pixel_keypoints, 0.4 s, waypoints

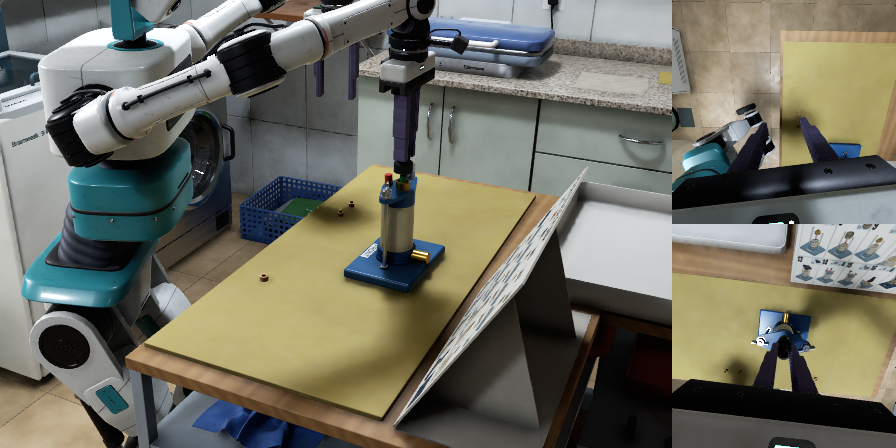R 120 -127 1397, -1 91 42, -47 37 -80, 21. L 0 -281 1699, -1 91 42, 96 13 -26, 60. Base. Camera 713, 1 -91 -42

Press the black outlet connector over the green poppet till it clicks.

R570309506570406500564411512 L499217500517304500481299500 B500500500
